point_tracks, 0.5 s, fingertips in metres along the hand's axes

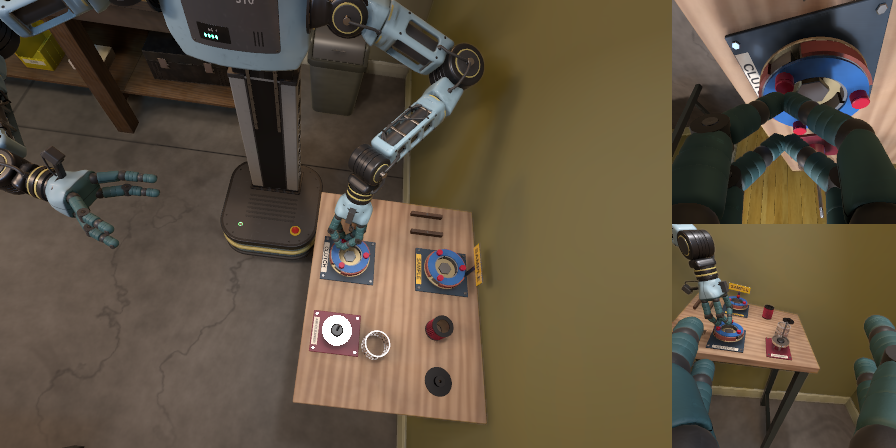R -364 -27 644, 96 29 3, -19 70 -69, 112, tips 19 -66 131, 19 66 131, -19 66 131, -19 -66 131. L 19 39 899, -23 74 64, 93 36 -8, 0, tips 19 5 131, 19 -6 131, -19 -5 131, -19 6 131. Base. Camera 906, 9 -43 -90
0: (63.5, 187.9, 0.641)
1: (149.9, 184.3, 0.690)
2: (106.8, 234.6, 0.599)
3 thumb: (0.019, -0.066, 0.131)
4 index: (0.019, 0.066, 0.131)
5 middle: (-0.019, 0.066, 0.131)
6 ring: (-0.019, -0.066, 0.131)
10: (355.6, 201.1, 0.822)
11: (346.5, 240.1, 0.898)
12: (339.0, 237.2, 0.899)
13 thumb: (0.019, 0.005, 0.131)
14 index: (0.019, -0.006, 0.131)
15 middle: (-0.019, -0.005, 0.131)
16 ring: (-0.019, 0.006, 0.131)
base: (0.000, 0.000, 0.000)

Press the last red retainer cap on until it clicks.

0: (63.7, 188.2, 0.641)
1: (150.0, 184.6, 0.690)
2: (106.9, 234.9, 0.599)
10: (356.7, 198.1, 0.809)
11: (350.8, 239.4, 0.884)
12: (335.9, 233.5, 0.887)
13 thumb: (0.019, 0.025, 0.133)
14 index: (0.019, -0.025, 0.132)
15 middle: (-0.019, -0.025, 0.132)
16 ring: (-0.019, 0.026, 0.132)
